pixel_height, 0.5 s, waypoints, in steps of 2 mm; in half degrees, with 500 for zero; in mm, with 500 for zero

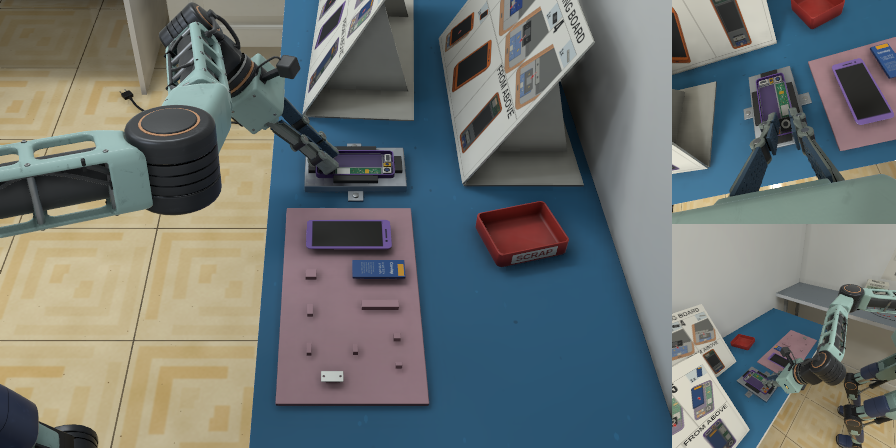R -16 844 1004, 65 76 -1, 0 -1 -100, 19. Camera 1692, 0 70 71, 100 0 0

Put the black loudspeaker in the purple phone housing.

R323154424500500500515
